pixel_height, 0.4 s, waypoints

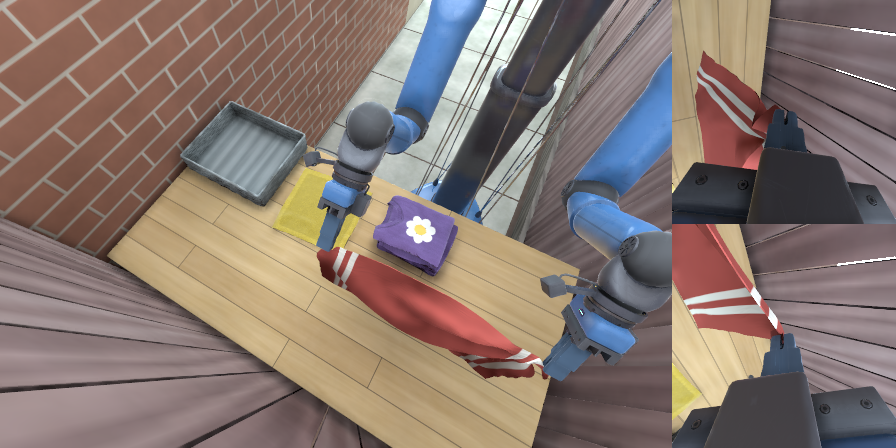R -35 552 214, -35 69 -63, -34 -72 -60, 2. L 343 576 -3, -35 72 -60, -36 -70 -62, 2. Base. Camera 977, -3 91 41, 100 3 0

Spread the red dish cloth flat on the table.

R325241425500500500503 L554367401500500500502 B500500500
